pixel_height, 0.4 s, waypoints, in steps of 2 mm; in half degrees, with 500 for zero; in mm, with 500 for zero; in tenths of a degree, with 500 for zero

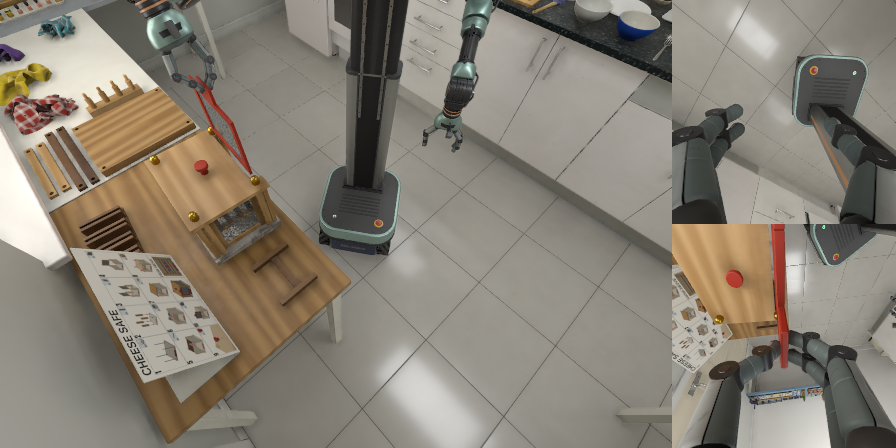R -313 475 656, 32 91 -26, 75 -8 65, 1, tips 0 -10 145, 12 9 146, -12 9 146. L 370 905 876, 0 100 0, -98 0 20, 90, tips 0 54 145, 12 -53 147, -12 -53 147. Base. Camera 1734, -2 86 51, 100 2 0

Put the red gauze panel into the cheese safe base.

R203087625500500501499t500523487i500483492m500481490 L439144415500500500501t500500501i500500500m500500500
